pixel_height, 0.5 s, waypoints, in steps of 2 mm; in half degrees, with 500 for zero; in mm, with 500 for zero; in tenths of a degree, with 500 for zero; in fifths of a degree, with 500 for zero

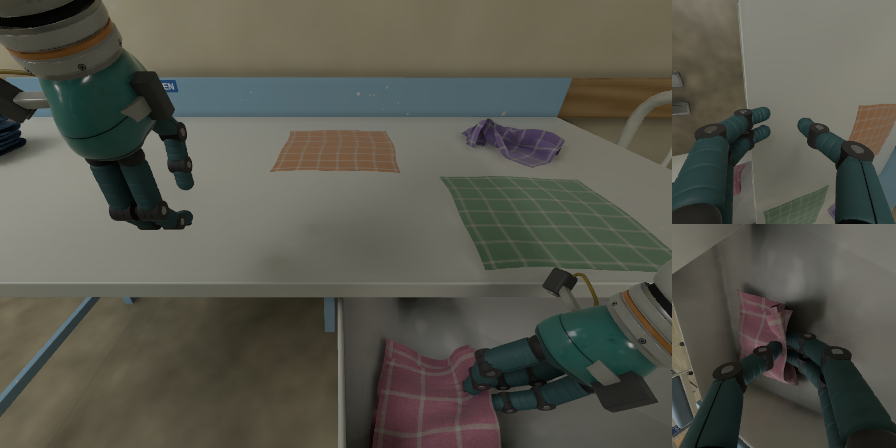R 161 331 173, -53 84 15, 85 53 -1, 0, tips 0 -10 147, 12 7 148, -12 7 149. L -168 157 283, 0 92 39, 0 -39 92, 30, tips 0 24 146, 12 -23 147, -12 -23 147. Base. Head 0 34. Camera 1058, 0 56 83, 100 0 0

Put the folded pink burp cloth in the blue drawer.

R488388362500500501500t500515493i500489495m500486494 L176194451500500500501t500500500i500500500m500500500 E500499
